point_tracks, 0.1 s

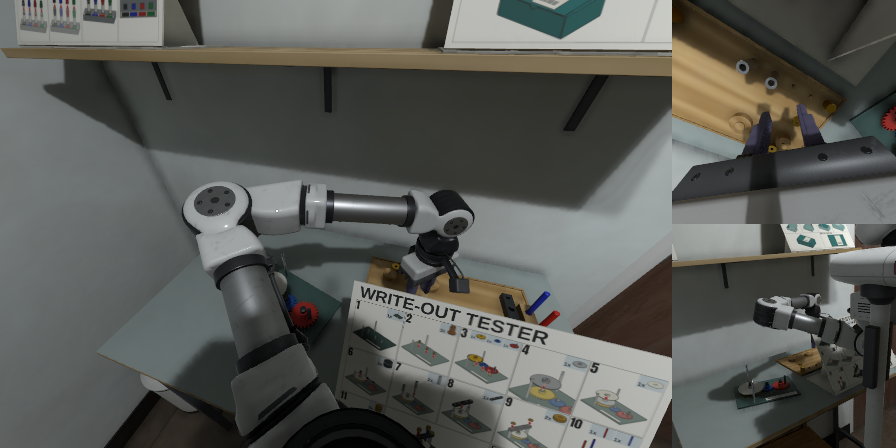R 190 156 535, 0 78 63, -90 27 -33, 36. Base. Camera 1474, 0 -78 -63
0: (430.4, 254.4, 0.460)
1: (426.0, 285.8, 0.544)
2: (407.2, 294.6, 0.526)
base: (0.000, 0.000, 0.000)

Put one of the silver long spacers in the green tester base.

0: (442.8, 263.6, 0.445)
1: (436.8, 295.0, 0.529)
2: (417.1, 303.5, 0.512)
